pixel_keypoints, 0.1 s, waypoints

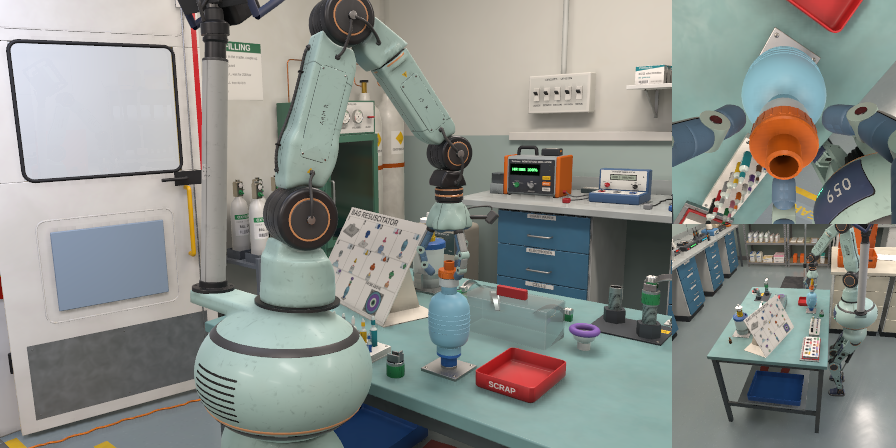R 245 98 1272, 3 98 18, -65 15 -74, 58, tips 0 -37 146, 32 19 146, -32 18 146. Base. Camera 1342, -3 -98 -18

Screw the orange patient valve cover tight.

R611484499605558509617573489t500500500i501501500m500500501 B500500500
